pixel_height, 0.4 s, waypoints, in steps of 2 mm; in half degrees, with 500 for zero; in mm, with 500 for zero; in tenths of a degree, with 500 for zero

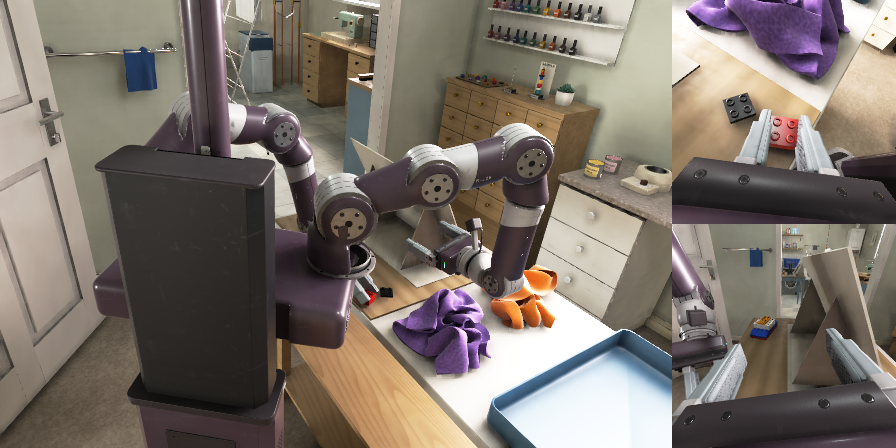R 249 573 984, -53 7 85, 82 -20 53, 94. L 115 719 943, 64 64 -42, -55 0 -83, 31. Base. Camera 1549, 3 49 87, 100 -5 0

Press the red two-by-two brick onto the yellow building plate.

R427235488 L367288422500500501469 B500500500
